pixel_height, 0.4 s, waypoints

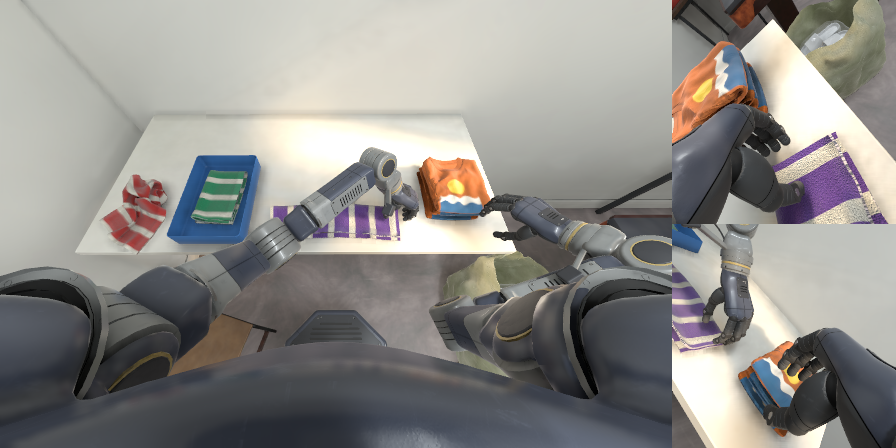R 387 490 262, -19 93 32, -46 -37 81, 44, tips 15 17 125, 21 76 125, 4 76 126, -13 77 122, -28 79 109. L 190 615 354, -10 100 0, -100 -10 1, 45, tips 15 -17 125, 21 -77 125, 4 -77 126, -12 -77 122, -28 -80 109. Base. Head 0 62. Camera 666, 0 88 47, 100 0 0

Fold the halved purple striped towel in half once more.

R491222176500500500501m500500500 L393221018500500500499t500500500i500501500m500500500r500500500l500500500 B500500500
